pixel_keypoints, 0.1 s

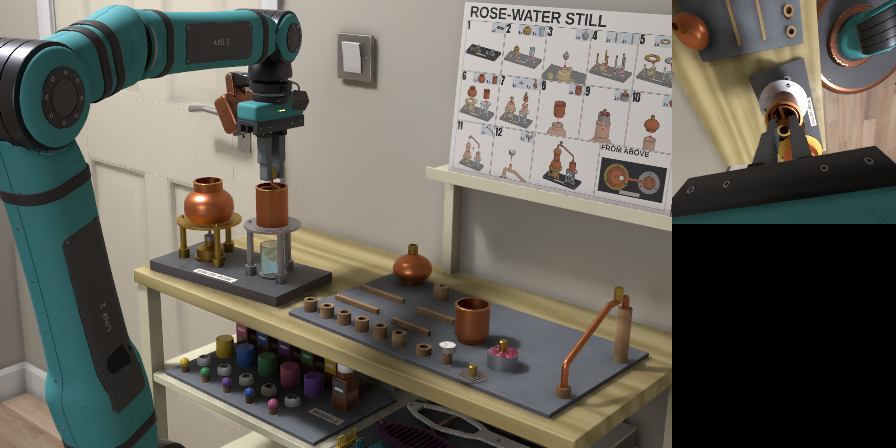R -108 -87 1616, -1 96 29, -66 21 -72, 16. Camera 598, 0 -96 -29

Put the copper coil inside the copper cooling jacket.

R434320501441424499429429503
